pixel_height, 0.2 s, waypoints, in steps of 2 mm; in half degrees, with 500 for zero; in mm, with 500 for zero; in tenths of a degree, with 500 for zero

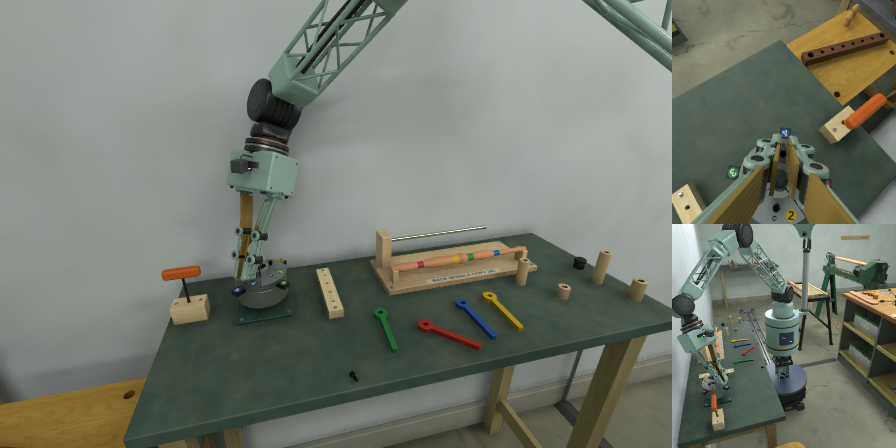R -203 347 582, -22 91 -35, -84 0 54, 9. Base. Camera 1325, -2 40 92, 100 4 0

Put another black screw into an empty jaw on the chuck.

R245267489500500500507 B500500500
